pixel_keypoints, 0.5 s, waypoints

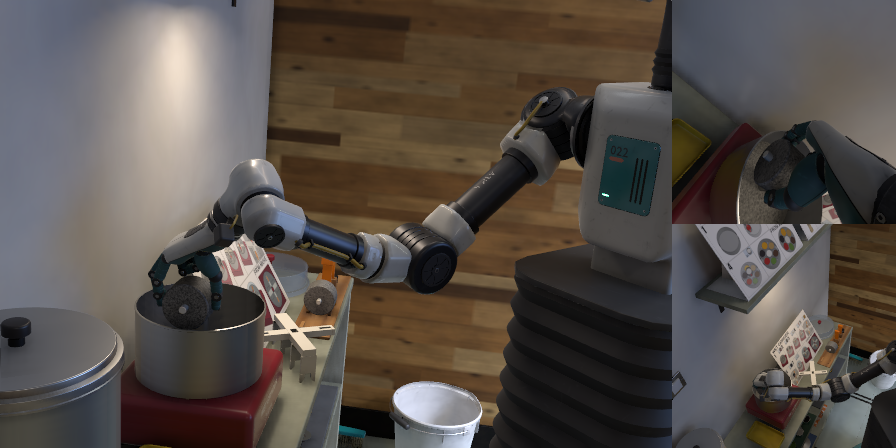R -231 118 1159, -5 89 45, -99 -11 12, 70, tips 15 5 125, 24 90 126, 6 90 126, -10 43 56, -22 42 51. Base. Camera 692, 8 -96 -27

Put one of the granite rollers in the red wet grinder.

R349578518375678518331669516t501534495i499483500m500484498r500500500l500500500 B500500500
